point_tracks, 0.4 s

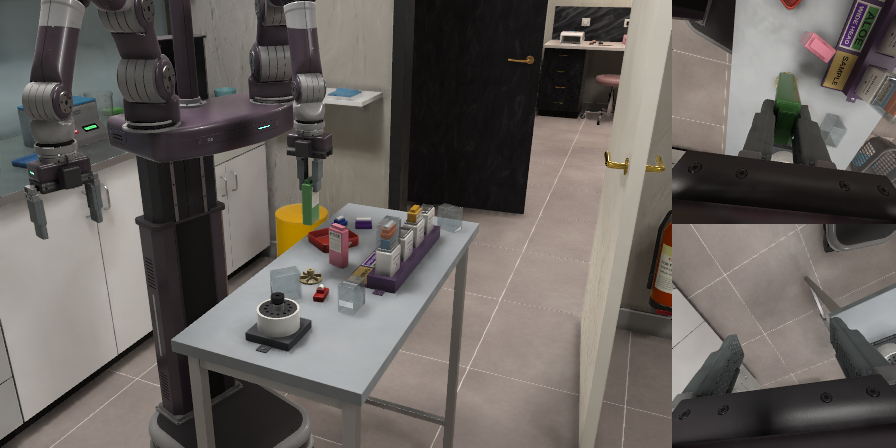R -490 -2 1163, 1 93 38, 67 -28 68, 94. L -60 -91 1472, 0 93 37, 93 14 -34, 23. Base. Camera 696, -1 -93 -38
0: (57.4, 159.1, 1.117)
1: (37.9, 231.0, 1.124)
2: (97.5, 213.4, 1.202)
10: (308.5, 133.6, 1.428)
11: (317.9, 185.2, 1.465)
12: (300.9, 183.1, 1.480)
base: (0.000, 0.000, 0.000)

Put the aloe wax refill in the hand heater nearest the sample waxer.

0: (57.6, 159.1, 1.117)
1: (38.0, 231.1, 1.124)
2: (97.6, 213.5, 1.202)
10: (349.3, 128.2, 1.451)
11: (355.5, 178.9, 1.490)
12: (342.8, 177.3, 1.502)
